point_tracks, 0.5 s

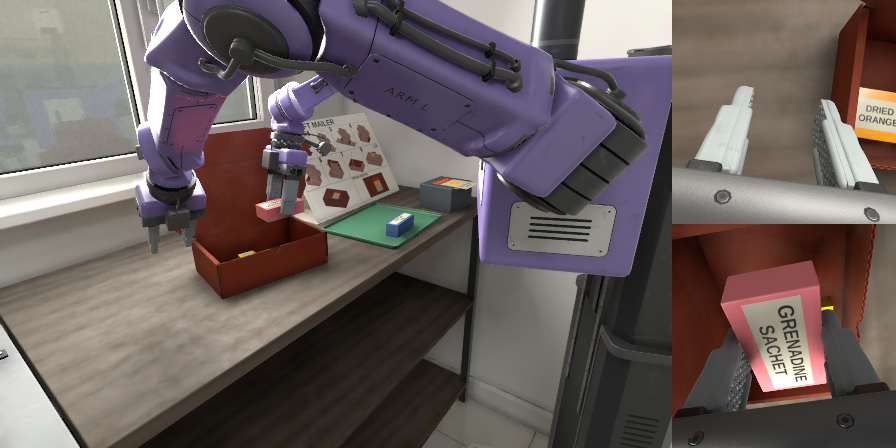R -121 -40 849, -14 97 21, 61 25 -75, 51. L -290 28 690, -30 66 69, 82 -18 54, 45. Base. Camera 382, -4 -94 -35
0: (285.4, 148.5, 0.824)
1: (271.0, 201.1, 0.875)
2: (287.7, 208.3, 0.822)
10: (170.5, 189.9, 0.608)
11: (188.4, 235.4, 0.708)
12: (149.3, 243.1, 0.672)
base: (0.000, 0.000, 0.000)

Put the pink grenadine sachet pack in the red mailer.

0: (281.2, 155.3, 0.849)
1: (267.4, 206.0, 0.901)
2: (281.4, 213.1, 0.848)
10: (171.0, 189.7, 0.608)
11: (188.7, 235.2, 0.708)
12: (149.6, 242.8, 0.673)
